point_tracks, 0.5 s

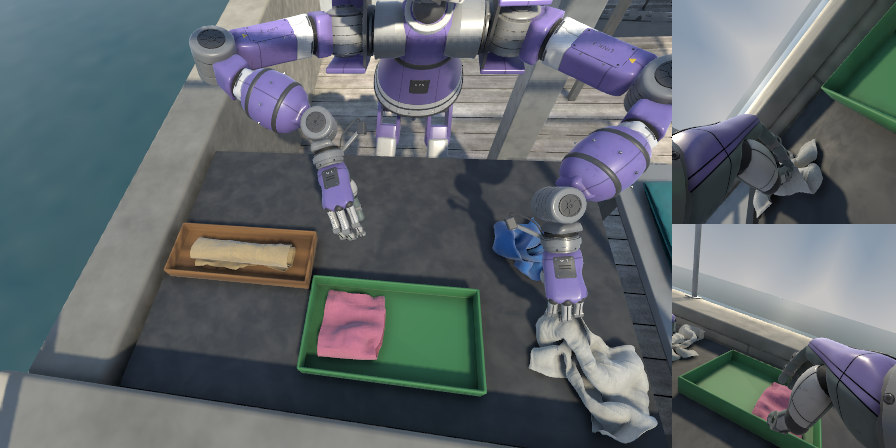R 50 -1 762, 42 71 57, -10 65 -75, 40, tips 15 19 124, 21 74 125, 4 74 125, -12 75 122. L 449 174 728, 34 68 65, 19 -72 66, 0, tips 15 -46 121, 22 -54 124, 4 -56 123, -13 -52 122. Base. Camera 1647, -11 -52 -85
0: (335.0, 179.1, 0.694)
1: (358.8, 213.9, 0.784)
2: (357.4, 232.1, 0.739)
3: (0.015, 0.019, 0.124)
4: (0.021, 0.074, 0.125)
5: (0.004, 0.074, 0.125)
6: (-0.012, 0.075, 0.122)
10: (557.0, 272.6, 0.651)
11: (552.1, 303.0, 0.735)
12: (554.2, 311.5, 0.722)
13: (0.015, -0.046, 0.121)
14: (0.022, -0.054, 0.124)
15: (0.004, -0.056, 0.123)
16: (-0.013, -0.052, 0.122)
base: (0.000, 0.000, 0.000)

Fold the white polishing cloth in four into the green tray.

0: (328.7, 178.4, 0.695)
1: (355.4, 213.0, 0.783)
2: (353.9, 231.0, 0.737)
6: (-0.012, 0.074, 0.122)
10: (579.7, 262.3, 0.591)
11: (563.7, 300.5, 0.675)
12: (566.8, 309.4, 0.660)
13: (0.018, -0.061, 0.114)
14: (0.020, -0.042, 0.119)
15: (0.005, -0.052, 0.122)
16: (-0.013, -0.053, 0.122)
